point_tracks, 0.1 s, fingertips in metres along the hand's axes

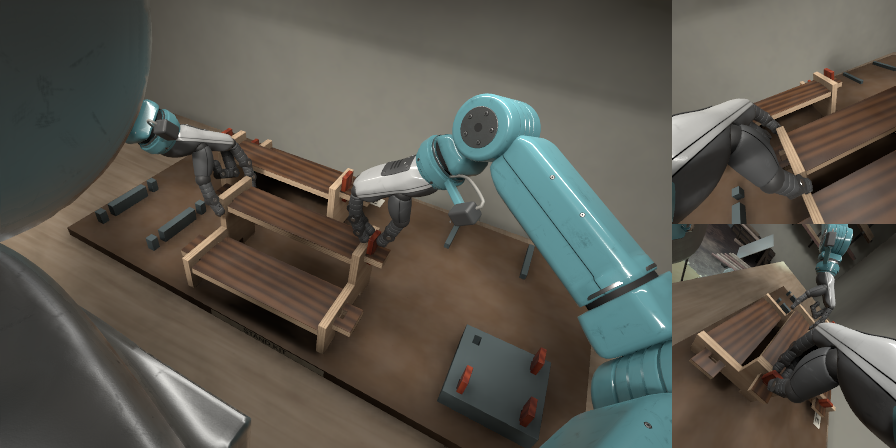R 54 15 588, -6 71 70, -90 -34 27, 8, tips 16 35 124, 22 58 125, 4 57 125. L -165 -49 686, 34 84 43, -48 54 -69, 46, tips 16 -4 125, 16 -84 125, 7 -45 62. Camera 547, 8 -75 -65
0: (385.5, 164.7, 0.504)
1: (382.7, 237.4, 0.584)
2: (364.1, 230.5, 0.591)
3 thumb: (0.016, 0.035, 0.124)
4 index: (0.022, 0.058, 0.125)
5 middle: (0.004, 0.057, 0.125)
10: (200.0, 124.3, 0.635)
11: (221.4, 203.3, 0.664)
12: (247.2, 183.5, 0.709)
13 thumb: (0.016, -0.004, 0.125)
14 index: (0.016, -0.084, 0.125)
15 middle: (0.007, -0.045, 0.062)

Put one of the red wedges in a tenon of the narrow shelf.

0: (385.6, 164.6, 0.504)
1: (388.3, 239.3, 0.582)
2: (358.7, 228.3, 0.594)
3 thumb: (0.016, 0.025, 0.124)
4 index: (0.022, 0.068, 0.125)
5 middle: (0.004, 0.069, 0.125)
10: (200.6, 127.4, 0.639)
11: (224.3, 203.6, 0.672)
12: (244.1, 188.4, 0.708)
13 thumb: (0.016, -0.034, 0.121)
14 index: (0.018, -0.056, 0.120)
